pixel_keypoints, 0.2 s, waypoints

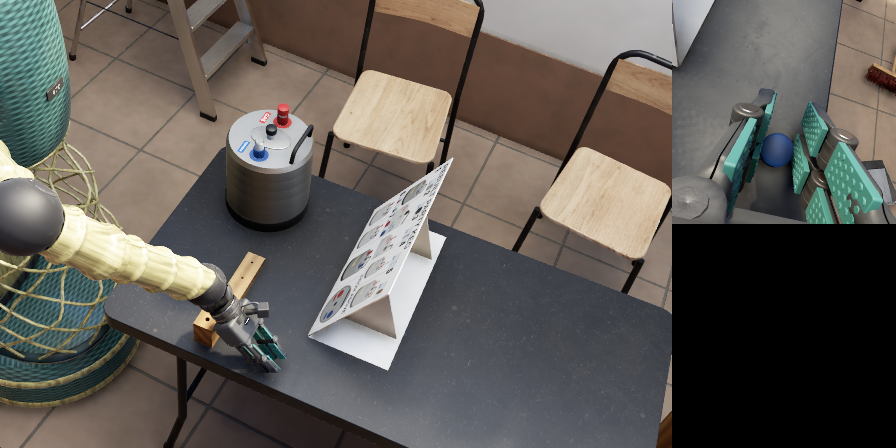R -139 286 1713, 53 72 45, -39 68 -62, 25. Camera 1535, 10 -64 -76

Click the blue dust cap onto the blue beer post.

R400628490435679486431690495
